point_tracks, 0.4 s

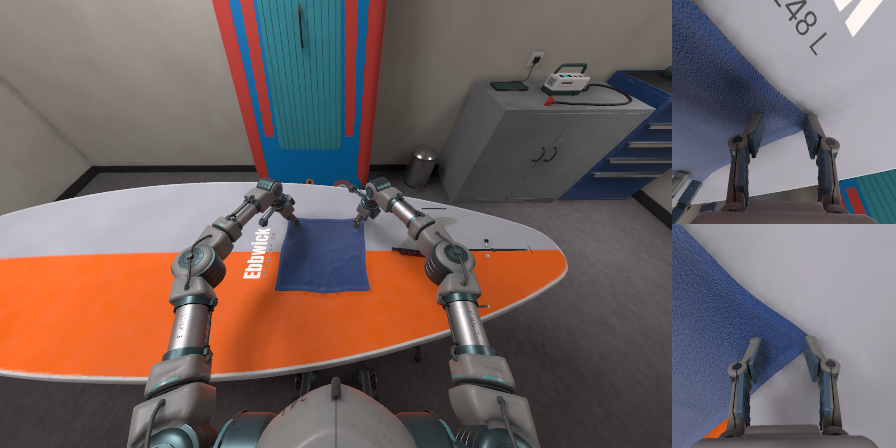R 101 -13 930, -18 47 86, 71 -55 45, 47. L -180 -14 931, 18 47 87, -70 -56 45, 46. Base. Head 0 51. Camera 1588, 0 -62 -78
0: (368.2, 204.1, 0.826)
1: (353.9, 224.3, 0.915)
2: (364.4, 215.7, 0.945)
10: (280.4, 204.0, 0.827)
11: (287.0, 215.3, 0.946)
12: (296.8, 224.0, 0.916)
base: (0.000, 0.000, 0.000)
head: (0.000, 0.895)

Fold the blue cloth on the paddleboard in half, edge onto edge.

0: (367.2, 205.3, 0.828)
1: (354.0, 224.7, 0.919)
2: (362.8, 217.4, 0.944)
10: (281.4, 205.2, 0.828)
11: (288.2, 217.0, 0.944)
12: (296.5, 224.4, 0.920)
